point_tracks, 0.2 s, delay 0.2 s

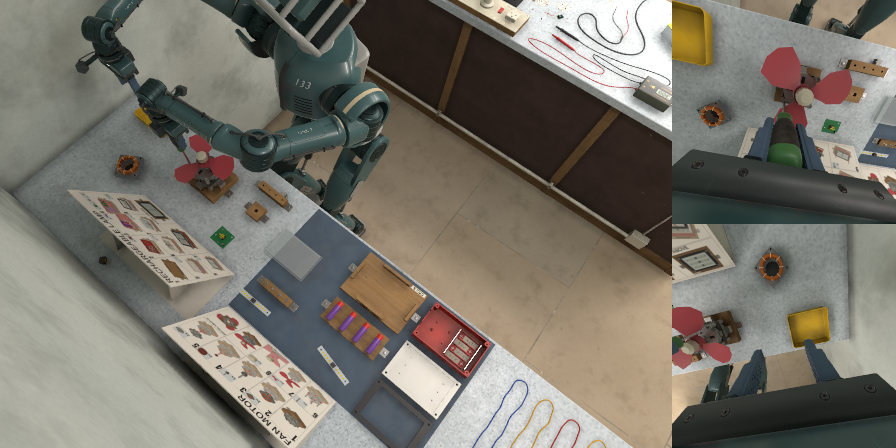R -602 -405 1405, 0 40 92, -76 -59 26, 56. L -456 -239 1384, 0 40 92, 75 60 -27, 29. Base. Camera 1422, 0 -40 -92
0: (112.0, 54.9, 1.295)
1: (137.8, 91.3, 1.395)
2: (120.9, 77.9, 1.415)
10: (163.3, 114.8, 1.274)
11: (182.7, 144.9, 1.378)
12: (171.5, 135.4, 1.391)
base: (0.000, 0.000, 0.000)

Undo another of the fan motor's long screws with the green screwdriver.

0: (111.9, 54.9, 1.295)
1: (137.7, 91.3, 1.395)
2: (120.8, 77.9, 1.415)
10: (162.4, 115.8, 1.276)
11: (180.0, 140.0, 1.387)
12: (172.7, 141.6, 1.385)
